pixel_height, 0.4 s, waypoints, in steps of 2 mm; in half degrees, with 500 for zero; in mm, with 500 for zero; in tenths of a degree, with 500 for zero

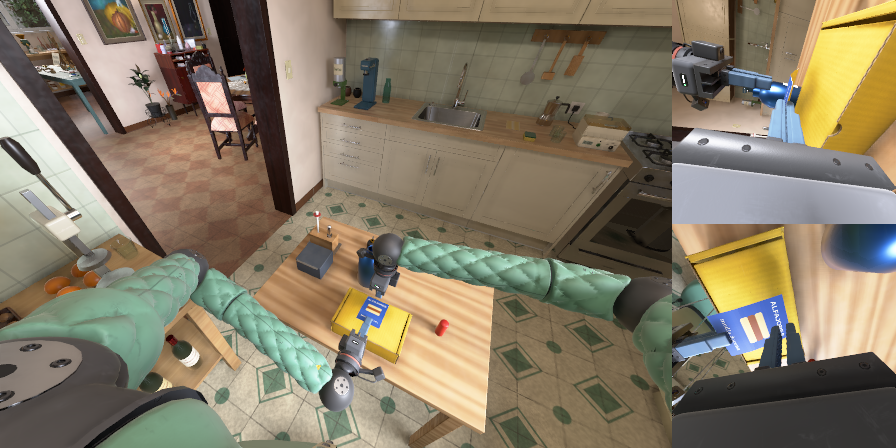R 143 706 447, 0 100 0, 46 0 89, 8. L 97 733 360, 47 10 88, -5 99 -9, 0. Base. Camera 1624, 0 67 74, 100 0 0

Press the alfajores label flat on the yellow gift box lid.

R378300442500500500501 L366326431500500500499 B500500500
